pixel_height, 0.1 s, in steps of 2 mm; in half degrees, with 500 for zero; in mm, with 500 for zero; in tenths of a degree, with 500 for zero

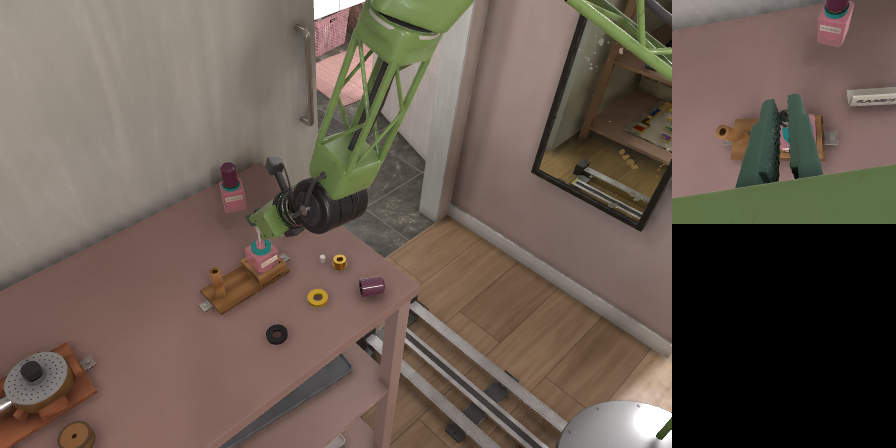R -161 695 743, -62 61 49, 62 0 78, 10. Base. Camera 1689, 0 69 72, 100 0 0

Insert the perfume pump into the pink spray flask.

R253228483500500500496 B500500500
